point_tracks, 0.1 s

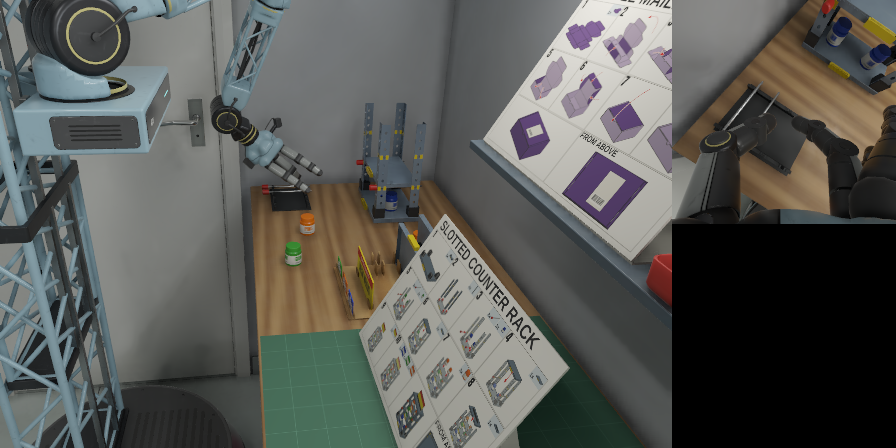R -135 -141 1643, 56 54 62, 62 23 -75, 20, tips 0 -23 176, 30 124 157, 0 20 178, -30 125 157. Base. Camera 1509, 3 -89 -45
0: (263.2, 150.0, 1.569)
1: (285.6, 174.2, 1.658)
2: (293.1, 176.3, 1.628)
3: (0.000, -0.023, 0.176)
4: (0.030, 0.124, 0.157)
5: (0.000, 0.020, 0.178)
6: (-0.030, 0.125, 0.157)
base: (0.000, 0.000, 0.000)

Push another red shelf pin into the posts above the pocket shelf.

0: (253.4, 145.6, 1.579)
1: (270.8, 173.4, 1.669)
2: (275.7, 178.6, 1.639)
3: (0.000, -0.022, 0.176)
4: (0.030, 0.124, 0.156)
5: (0.000, 0.021, 0.178)
6: (-0.030, 0.124, 0.157)
